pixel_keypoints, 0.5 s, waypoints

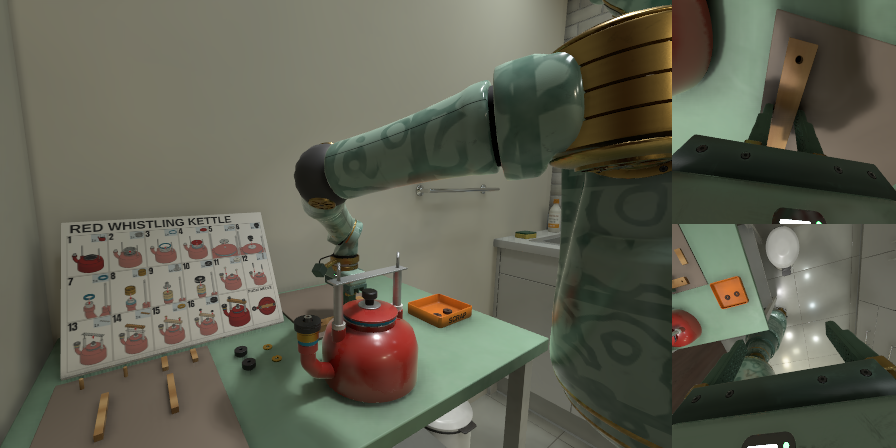R 499 -176 809, -2 99 15, 84 -7 53, 110. L 22 225 742, 1 99 12, -54 -10 83, 30. Base. Camera 345, 0 -99 -13

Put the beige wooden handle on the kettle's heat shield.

R690330500 L508564500503631496513640504
